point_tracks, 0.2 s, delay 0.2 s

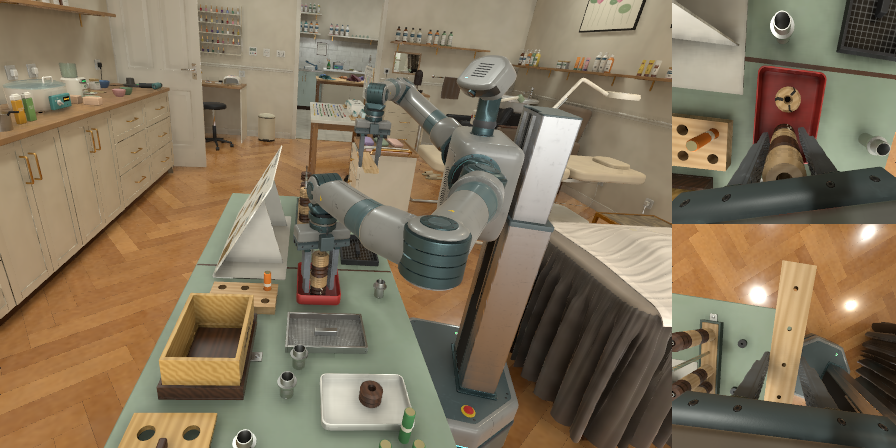R 124 -232 1470, -8 91 42, 99 5 10, 50. L -46 155 969, -8 90 42, 94 -6 33, 53. Base. Camera 580, 9 -90 -42
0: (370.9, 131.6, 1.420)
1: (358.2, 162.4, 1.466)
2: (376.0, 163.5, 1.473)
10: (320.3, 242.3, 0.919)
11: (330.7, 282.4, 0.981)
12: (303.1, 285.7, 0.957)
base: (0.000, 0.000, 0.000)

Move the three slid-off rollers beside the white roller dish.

0: (371.1, 131.5, 1.419)
1: (359.6, 162.3, 1.466)
2: (374.9, 163.3, 1.472)
10: (321.4, 231.3, 0.906)
11: (331.8, 272.6, 0.968)
12: (303.9, 275.7, 0.944)
